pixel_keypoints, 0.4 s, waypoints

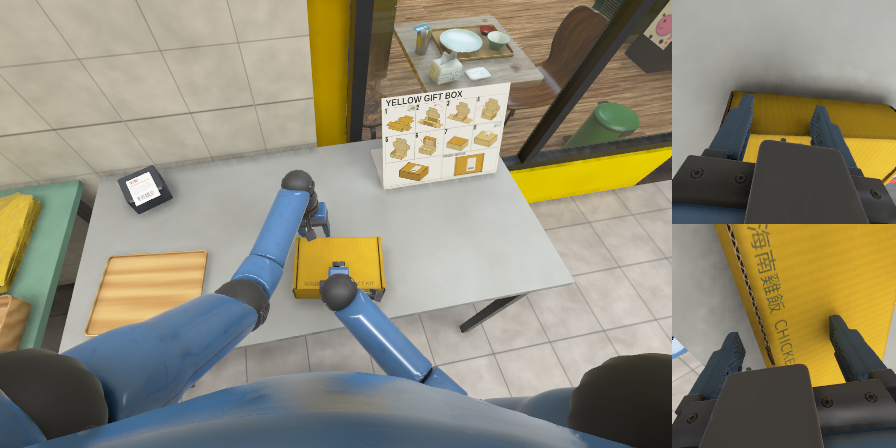R 6 163 872, 0 11 99, 1 -99 11, 90. L -59 28 950, 14 54 83, 99 -7 -12, 60. Base. Camera 1683, 0 -51 -86

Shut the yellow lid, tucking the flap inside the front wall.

R509585434505612443509552444 L461447445476485455461487450 B500500500
